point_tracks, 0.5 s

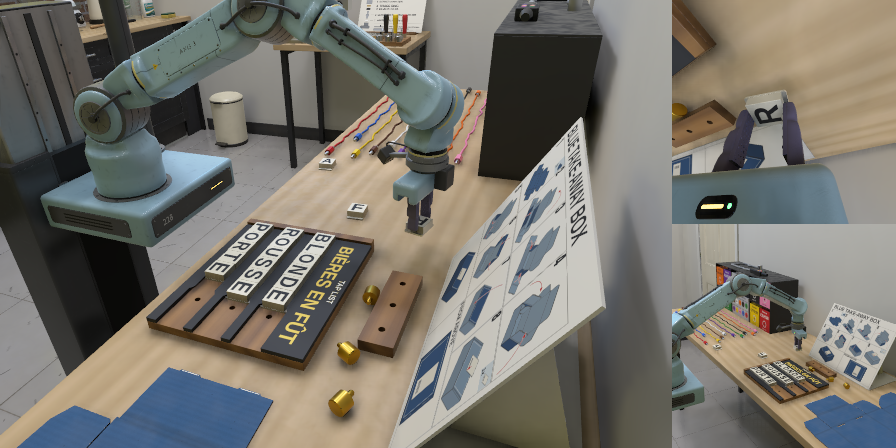R 153 -19 840, 4 87 50, 59 -42 69, 35. Base. Camera 473, -4 -87 -49
0: (426.8, 147.2, 0.780)
1: (415.7, 218.9, 0.821)
2: (430.2, 206.0, 0.859)
base: (0.000, 0.000, 0.000)

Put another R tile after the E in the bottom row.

0: (375.8, 158.8, 0.739)
1: (374.5, 229.5, 0.791)
2: (376.7, 223.5, 0.807)
